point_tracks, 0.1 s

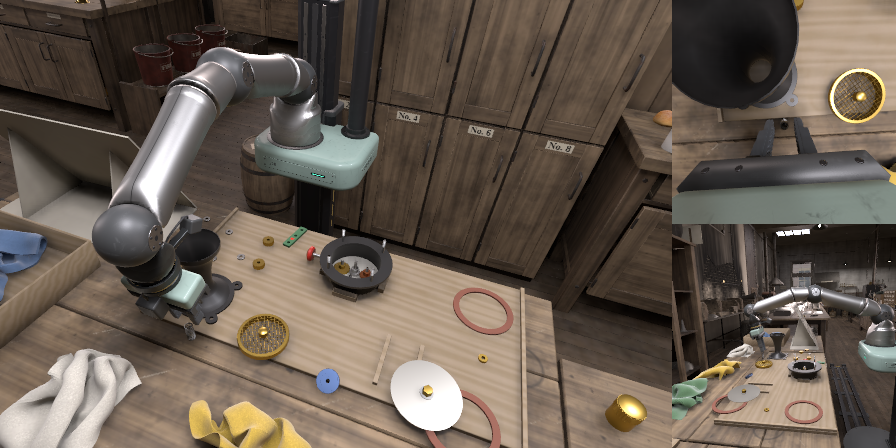R -250 150 666, 2 61 79, 94 25 -22, 28. Camera 610, 6 -78 -62
0: (159.1, 276.7, 0.571)
1: (173.8, 308.3, 0.671)
2: (198.4, 316.8, 0.661)

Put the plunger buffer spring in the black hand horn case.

0: (159.7, 279.3, 0.574)
1: (174.3, 310.5, 0.674)
2: (198.7, 318.9, 0.664)
